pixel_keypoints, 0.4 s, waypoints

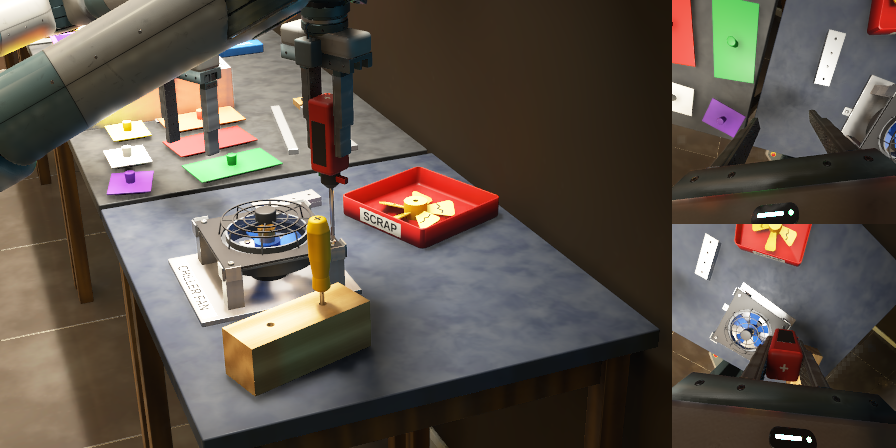R -10 -115 1531, 3 91 42, 74 27 -62, 42. L -248 -143 1864, 3 91 42, 73 26 -63, 92. Base. Camera 777, -3 -91 -42

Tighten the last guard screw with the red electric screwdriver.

R489260501478376499505388503 L350275500 B500500500
